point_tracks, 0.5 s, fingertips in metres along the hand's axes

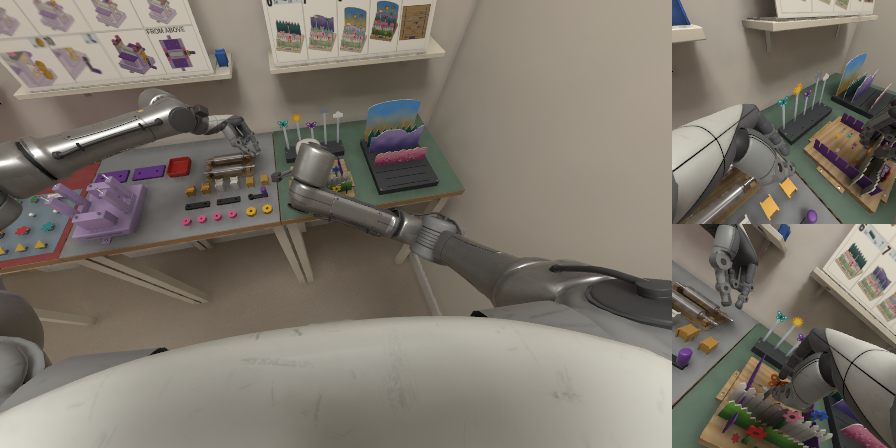R -89 -169 687, -5 27 96, -17 -95 26, 4, tips 16 36 134, 17 65 135, 7 47 76, -11 45 68. L -254 -229 694, 50 59 63, -23 79 -57, 3, tips 16 -37 134, 17 -65 136, 7 -47 80, -11 -43 71. Base. Camera 620, 0 -50 -86
0: (302.2, 144.0, 0.572)
1: (306.5, 171.5, 0.684)
2: (305.4, 164.6, 0.690)
3 thumb: (0.016, 0.036, 0.134)
4 index: (0.017, 0.065, 0.135)
5 middle: (0.007, 0.047, 0.076)
6 ring: (-0.011, 0.045, 0.068)
10: (221.3, 114.3, 0.618)
11: (251.4, 151.5, 0.687)
12: (254.6, 146.9, 0.700)
13 thumb: (0.016, -0.037, 0.134)
14 index: (0.017, -0.065, 0.136)
15 middle: (0.007, -0.047, 0.080)
16 ring: (-0.011, -0.043, 0.071)
base: (0.000, 0.000, 0.000)

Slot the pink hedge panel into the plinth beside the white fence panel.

0: (323.9, 120.0, 0.528)
1: (322.3, 154.7, 0.638)
2: (320.1, 147.9, 0.645)
3 thumb: (0.016, 0.037, 0.135)
5 middle: (0.007, 0.048, 0.079)
6 ring: (-0.011, 0.044, 0.071)
10: (253.4, 117.4, 0.622)
11: (282.5, 151.2, 0.698)
12: (284.2, 146.2, 0.710)
14 index: (0.017, -0.066, 0.135)
15 middle: (0.007, -0.046, 0.080)
16 ring: (-0.011, -0.044, 0.071)
